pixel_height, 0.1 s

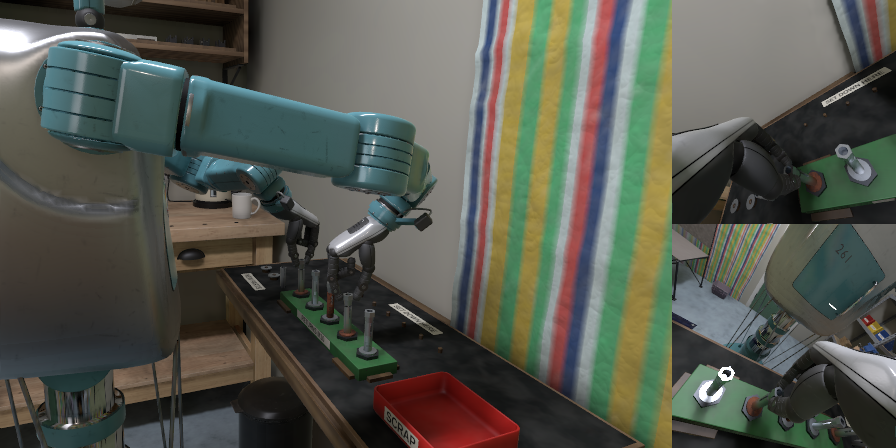R 34 306 847, 1 100 0, -99 1 -11, 5, tips 15 33 124, 15 62 125, 7 44 63. L -62 307 1052, 0 100 0, -68 0 -73, 6, tips 15 -31 125, 16 -60 126, 6 -44 63. Base. Camera 422, 1 21 98, 100 -4 0

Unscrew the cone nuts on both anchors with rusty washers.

R348292116500528500503t500497500i500503500m500500500 L301259115500528501503t500503500i500498500m500500500 B500500500
